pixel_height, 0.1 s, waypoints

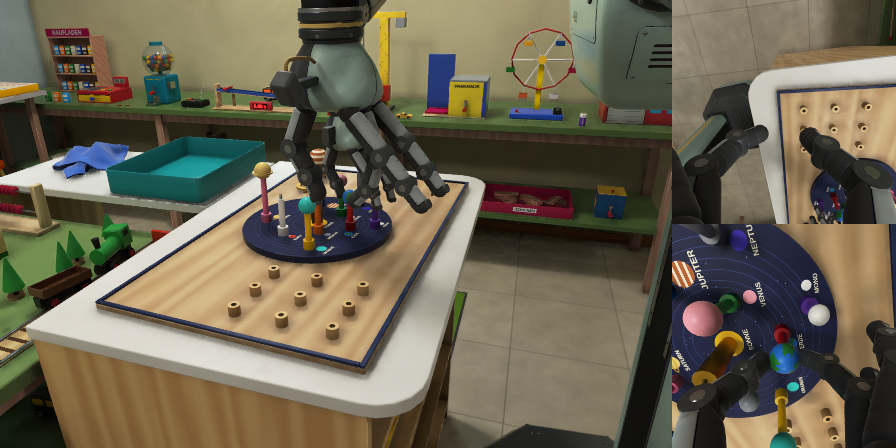R 15 335 925, 3 100 -2, 78 -4 -62, 23, tips 0 -20 144, 23 78 145, 0 20 147, -23 78 145. L -5 184 514, 0 100 0, -86 0 51, 27, tips 0 23 145, 23 -103 129, 0 -22 146, -23 -103 129. Base. Camera 435, -1 40 92, 100 3 0

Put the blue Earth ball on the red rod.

R348191099501500501498t500500500i500501500m500500499r500500500 L336188252500500500501t500500500i500500500m500500500r500500500 B500500500
